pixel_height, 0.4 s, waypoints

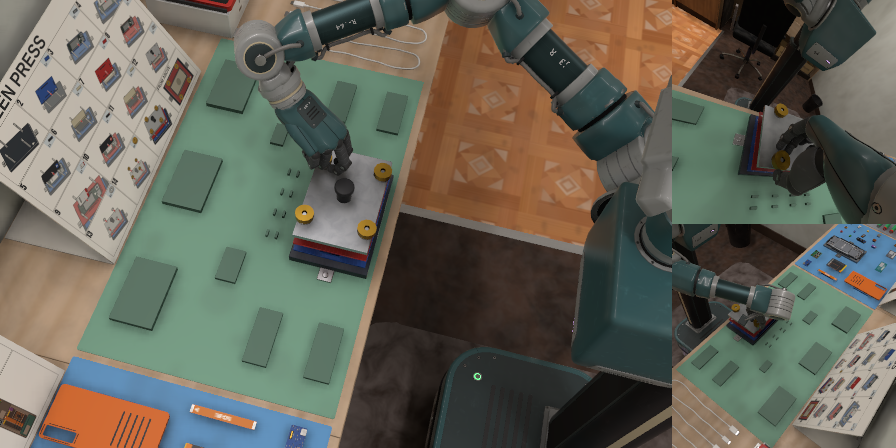R 2 966 673, 1 100 1, 81 0 -59, 28, tips 11 25 124, 24 67 125, 6 67 125, -10 41 60, -21 40 54. Base. Camera 1051, 2 87 49, 100 -2 0

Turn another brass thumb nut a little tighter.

R324154090499483501511t505496500i500506500m500506501r500499506l501499505
